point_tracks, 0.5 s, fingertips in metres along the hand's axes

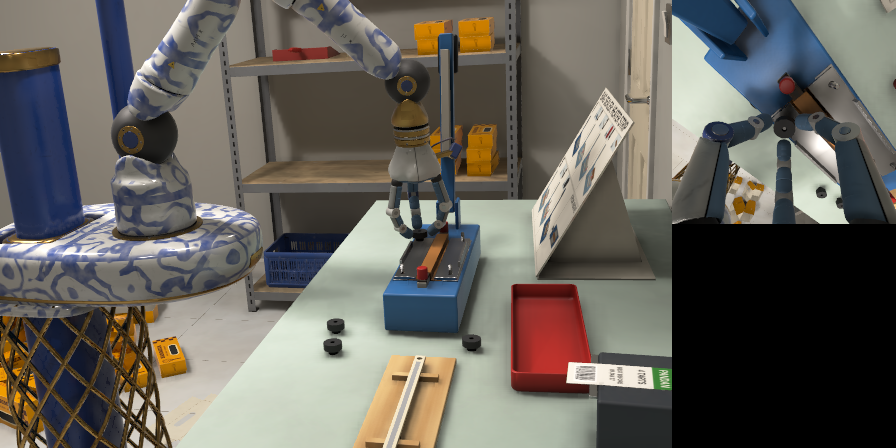R 144 4 1390, 11 94 34, 4 33 -94, 31, tips 0 -24 147, 20 12 146, -20 12 147. Base. Camera 1367, -7 -96 -28
0: (412.7, 158.6, 1.350)
1: (416.0, 220.5, 1.414)
2: (420.1, 230.4, 1.366)
3 thumb: (0.000, -0.024, 0.147)
4 index: (0.020, 0.012, 0.146)
5 middle: (-0.020, 0.012, 0.147)
base: (0.000, 0.000, 0.000)

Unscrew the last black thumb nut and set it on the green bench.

0: (412.4, 162.4, 1.352)
1: (423.8, 226.7, 1.400)
2: (411.8, 231.4, 1.384)
3 thumb: (0.000, -0.016, 0.147)
4 index: (0.015, 0.009, 0.147)
5 middle: (-0.013, 0.007, 0.147)
